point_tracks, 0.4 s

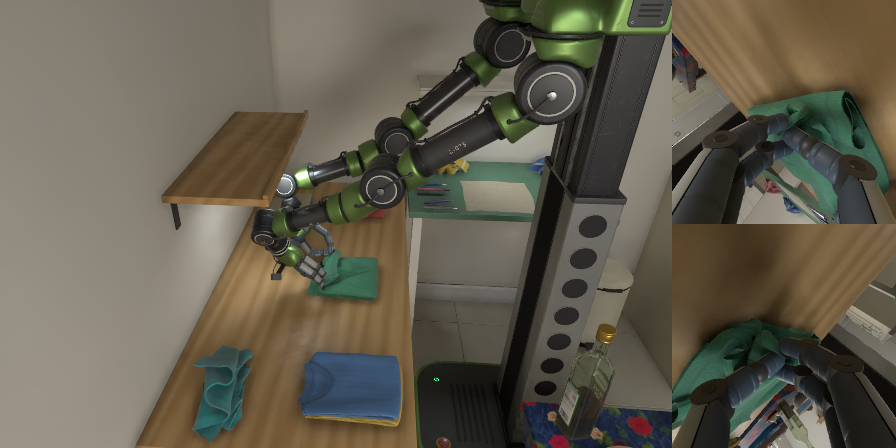R -22 79 1509, 74 61 28, 57 -79 22, 0, tips 0 -8 144, 12 4 147, -12 -3 143. L -43 156 1383, 75 61 27, -44 14 89, 0, tips 0 8 144, 12 -5 147, -12 3 144. Base. Camera 891, -1 -86 -51
0: (297.9, 224.9, 1.476)
1: (325.9, 251.3, 1.507)
2: (329.6, 246.0, 1.511)
3: (0.000, -0.008, 0.144)
4: (0.012, 0.004, 0.147)
5: (-0.012, -0.003, 0.143)
10: (286.7, 253.1, 1.350)
11: (318.2, 278.6, 1.392)
12: (321.2, 278.3, 1.374)
13: (0.000, 0.008, 0.144)
14: (0.012, -0.005, 0.147)
15: (-0.012, 0.003, 0.144)
base: (0.000, 0.000, 0.000)

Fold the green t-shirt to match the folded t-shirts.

0: (297.5, 224.7, 1.475)
1: (323.7, 253.8, 1.505)
2: (331.2, 243.2, 1.513)
3: (0.000, -0.020, 0.146)
4: (0.012, 0.020, 0.146)
5: (-0.012, 0.017, 0.147)
10: (286.3, 252.9, 1.350)
11: (316.4, 278.5, 1.400)
12: (322.4, 277.9, 1.364)
13: (0.000, 0.021, 0.146)
14: (0.012, -0.020, 0.147)
15: (-0.012, -0.017, 0.146)
